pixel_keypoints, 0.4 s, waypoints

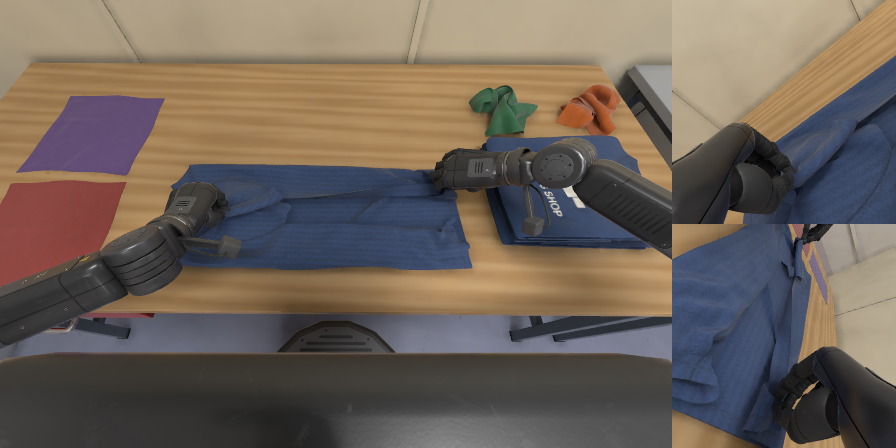R 245 -85 635, 0 5 100, -99 -14 1, 0, tips 16 43 122, 20 59 125, 4 57 124, -12 54 122, -27 56 110. L -235 -22 583, 0 17 98, 0 98 -17, 0, tips 16 -49 120, 21 -57 126, 4 -49 123, -12 -48 122, -28 -51 109. Base. Head 0 60. Camera 1374, 0 -47 -88

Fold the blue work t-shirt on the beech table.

R633425504612444503603442503t501513494i500489496m500496498r500501500l500500500 L357465507385493506386479506t504472482i499526488m501505497r500500500l500500500 B500500500
